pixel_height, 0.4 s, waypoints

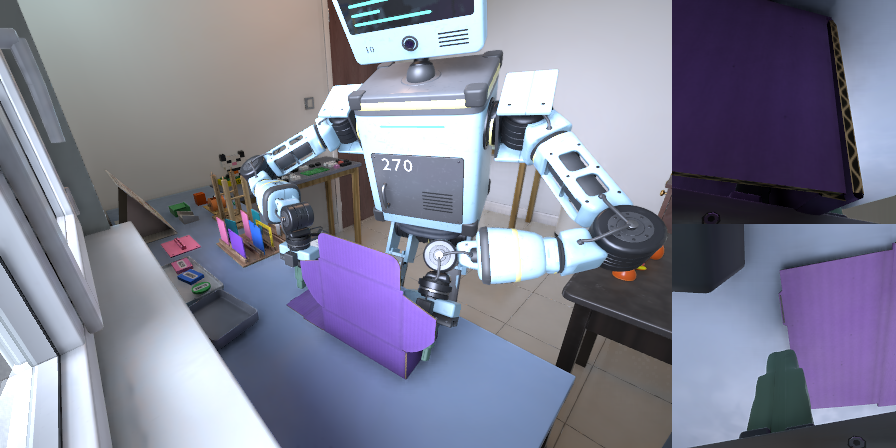R -137 519 743, -5 100 -5, 81 1 -58, 0. L 142 528 481, -29 84 -45, 77 -7 -63, 16. Base. Camera 552, -3 41 91, 100 7 0

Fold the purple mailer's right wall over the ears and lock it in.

R298290004507499495501 L419357009496497500499 B500500500
